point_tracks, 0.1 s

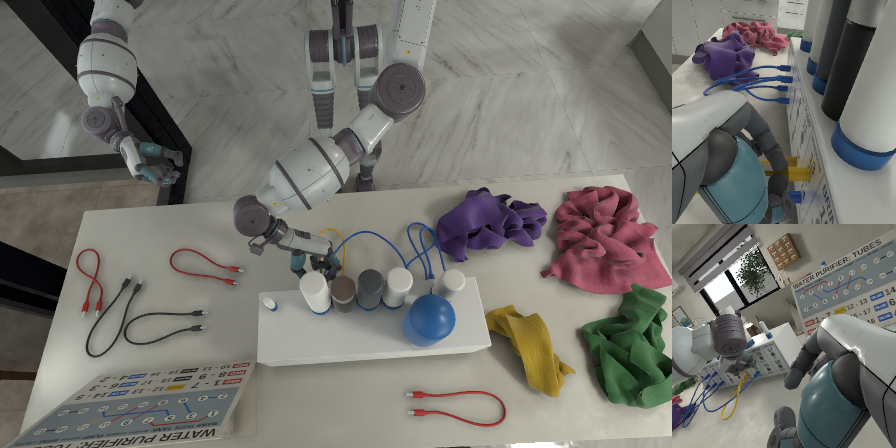R -423 -148 966, 93 19 33, 4 81 -58, 12, tips 24 36 133, 26 81 136, 9 55 93. L -38 150 911, 20 87 46, -96 27 -9, 0, tips 22 -47 132, 27 -70 137, 9 -56 79. Base. Camera 970, -5 -43 -90
0: (132.1, 158.2, 0.927)
1: (182.0, 165.1, 0.975)
2: (179.5, 173.5, 0.956)
3: (0.024, 0.036, 0.133)
4: (0.026, 0.081, 0.136)
5: (0.009, 0.055, 0.093)
10: (309.6, 242.1, 0.856)
11: (316.5, 282.1, 0.910)
12: (324.0, 279.9, 0.912)
13: (0.022, -0.047, 0.132)
14: (0.027, -0.070, 0.137)
15: (0.009, -0.056, 0.079)
base: (0.000, 0.000, 0.000)

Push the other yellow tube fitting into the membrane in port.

0: (132.2, 159.1, 0.927)
1: (182.1, 166.0, 0.975)
2: (179.6, 174.3, 0.957)
3: (0.023, 0.036, 0.133)
4: (0.026, 0.082, 0.136)
5: (0.008, 0.055, 0.092)
10: (308.5, 246.7, 0.853)
11: (317.3, 286.1, 0.908)
12: (324.7, 283.6, 0.910)
13: (0.028, -0.067, 0.121)
14: (0.032, -0.047, 0.121)
